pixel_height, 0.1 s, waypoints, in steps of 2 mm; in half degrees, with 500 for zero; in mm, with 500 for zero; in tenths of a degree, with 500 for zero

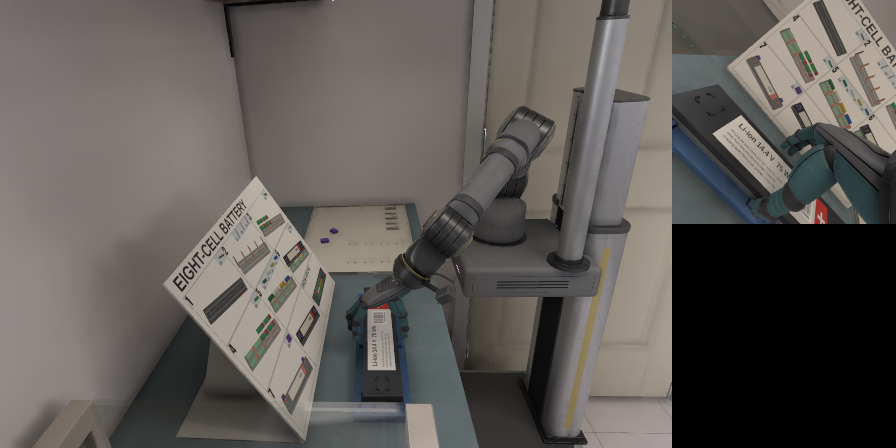R 48 482 608, -1 100 3, -100 -1 7, 69, tips 12 -2 104, 18 80 106, 3 81 105. Base. Camera 1389, -2 41 91, 100 6 0

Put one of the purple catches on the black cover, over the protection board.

R379321465500500500501i500500500m500500500 B501500500
